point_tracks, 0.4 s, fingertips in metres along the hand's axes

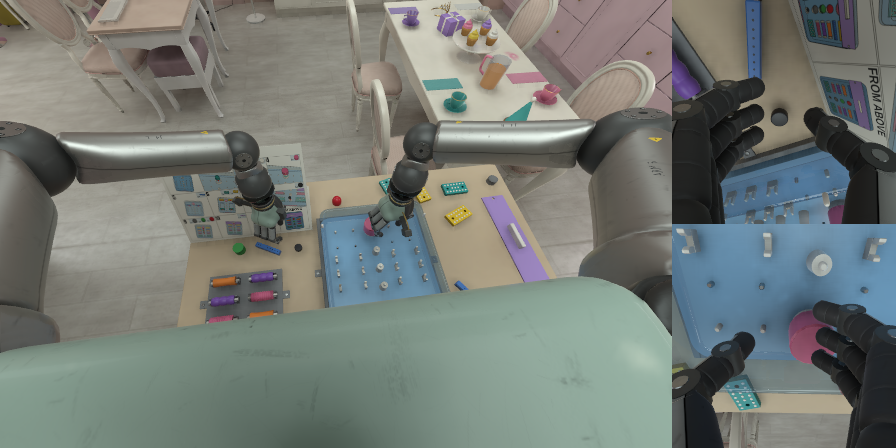R 160 2 744, -1 46 89, -97 21 -12, 50, tips 0 -33 145, 23 31 146, 0 34 147, -23 31 147. L -183 14 749, 0 47 88, 35 -83 44, 32, tips 0 26 145, 23 -24 147, 0 -24 146, -23 -24 147. Base. Camera 782, 0 -47 -89
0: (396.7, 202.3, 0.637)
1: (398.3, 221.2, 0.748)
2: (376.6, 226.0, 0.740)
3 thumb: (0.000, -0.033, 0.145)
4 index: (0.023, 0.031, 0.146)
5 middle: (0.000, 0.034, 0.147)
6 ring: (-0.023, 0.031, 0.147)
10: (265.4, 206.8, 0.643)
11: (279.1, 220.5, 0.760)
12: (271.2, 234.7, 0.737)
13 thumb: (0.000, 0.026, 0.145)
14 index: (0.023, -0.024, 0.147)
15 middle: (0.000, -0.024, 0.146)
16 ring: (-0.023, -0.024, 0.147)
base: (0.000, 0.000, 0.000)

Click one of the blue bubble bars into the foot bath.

0: (432.2, 220.2, 0.602)
1: (424.9, 237.0, 0.713)
2: (409.4, 243.1, 0.704)
3 thumb: (0.000, -0.025, 0.144)
4 index: (0.023, 0.024, 0.146)
5 middle: (0.000, 0.024, 0.146)
6 ring: (-0.023, 0.024, 0.147)
10: (252.9, 223.5, 0.672)
11: (267.8, 234.2, 0.789)
12: (260.0, 248.3, 0.766)
14 index: (0.023, -0.023, 0.147)
16 ring: (-0.023, -0.023, 0.147)
